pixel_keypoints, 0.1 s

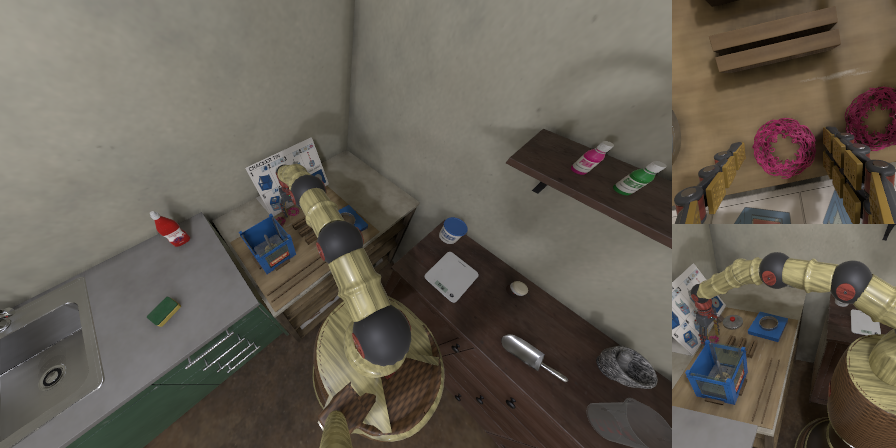R -246 -81 1289, -1 57 82, -87 40 -30, 82. Base. Camera 1030, 0 -58 -81

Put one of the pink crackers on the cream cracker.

R453456499 B500500500
